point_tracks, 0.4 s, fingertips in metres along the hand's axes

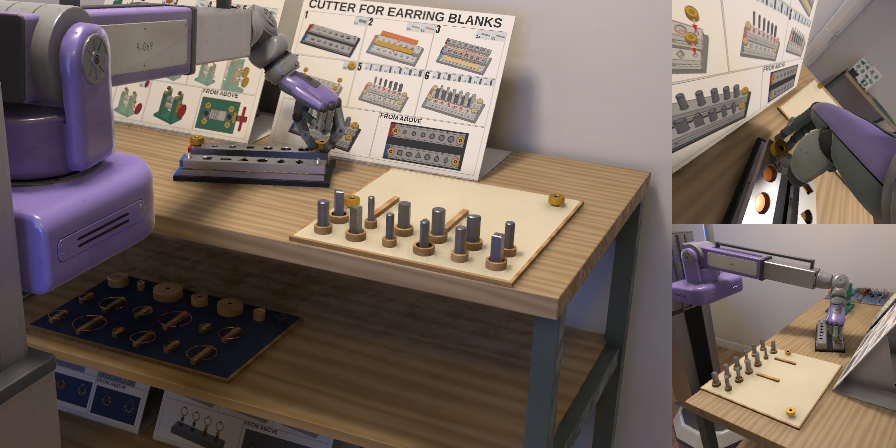R -27 -143 1925, 1 93 37, 97 7 -22, 14, tips 8 35 120, 25 66 123, 5 62 121, -8 28 64, -17 31 56. Base. Camera 626, 1 -93 -37
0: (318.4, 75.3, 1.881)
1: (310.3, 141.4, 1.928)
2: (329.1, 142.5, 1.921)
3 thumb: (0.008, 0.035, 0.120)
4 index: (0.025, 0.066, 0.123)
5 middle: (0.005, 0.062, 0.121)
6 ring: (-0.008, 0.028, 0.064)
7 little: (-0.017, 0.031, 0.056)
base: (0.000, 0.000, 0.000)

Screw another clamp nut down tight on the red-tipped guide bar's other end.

0: (319.8, 74.0, 1.887)
1: (317.5, 139.6, 1.936)
2: (322.4, 142.4, 1.919)
3 thumb: (0.018, 0.058, 0.110)
4 index: (0.022, 0.051, 0.119)
5 middle: (0.005, 0.052, 0.117)
6 ring: (-0.008, 0.028, 0.063)
7 little: (-0.017, 0.031, 0.057)
